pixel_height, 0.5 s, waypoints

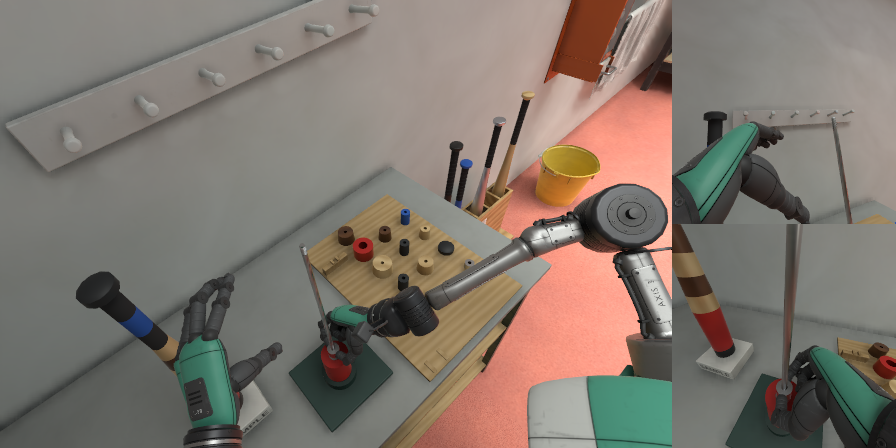R -87 703 282, -41 83 -37, -64 2 77, 9, tips 17 29 107, 18 62 109, 7 45 63, -10 43 56, -22 42 51. L -165 428 224, 21 44 87, 46 75 -48, 96, tips 15 12 123, 21 -106 124, 4 -106 125, -13 -107 122, -28 -104 102. Base. Camera 839, -9 75 66, 99 11 0

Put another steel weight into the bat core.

R332352128500500500491t500505498i502492496m500500500r500500500l501500500 L250316412500500500500i500500500m500500500 B500500500
